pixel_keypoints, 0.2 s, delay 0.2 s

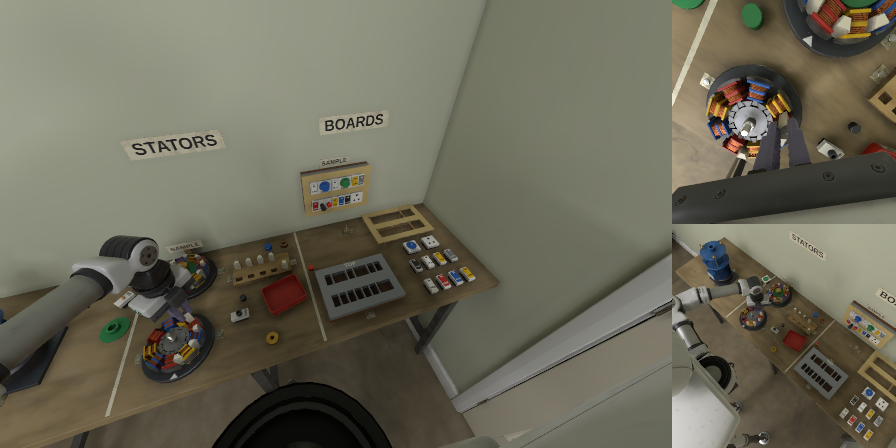R -377 219 582, -1 74 68, 37 -63 69, 11. Base. Camera 641, 0 -73 -68

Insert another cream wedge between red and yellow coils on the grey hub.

R330599535349643537356632523
